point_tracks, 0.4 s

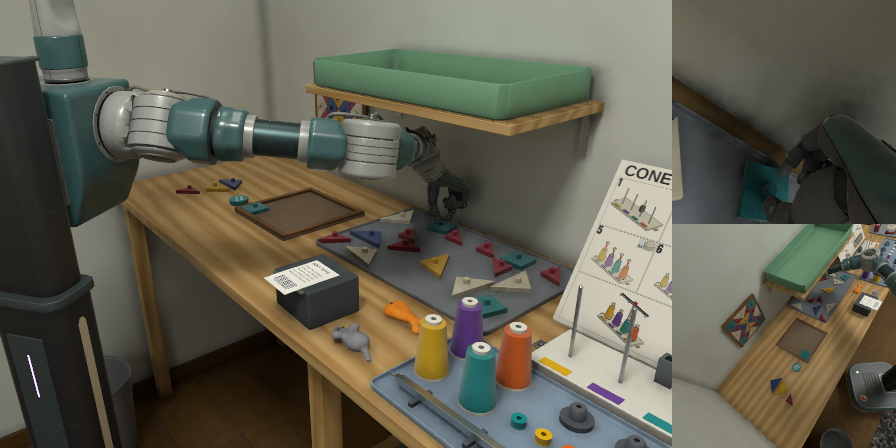R 259 -18 1372, 3 92 39, 83 -24 50, 11, tips 15 28 124, 15 66 125, 6 44 74, -10 40 66, -21 40 59. Base. Camera 558, -3 -92 -39
0: (444.8, 167.6, 1.325)
1: (437.9, 217.0, 1.364)
2: (447.4, 213.9, 1.380)
3: (0.015, 0.028, 0.124)
4: (0.015, 0.066, 0.125)
5: (0.006, 0.044, 0.074)
6: (-0.010, 0.040, 0.066)
7: (-0.021, 0.040, 0.059)
base: (0.000, 0.000, 0.000)

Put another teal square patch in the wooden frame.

0: (444.4, 171.1, 1.328)
1: (437.8, 220.2, 1.368)
2: (446.9, 217.2, 1.383)
3: (0.015, 0.030, 0.124)
4: (0.016, 0.064, 0.125)
7: (-0.021, 0.040, 0.060)
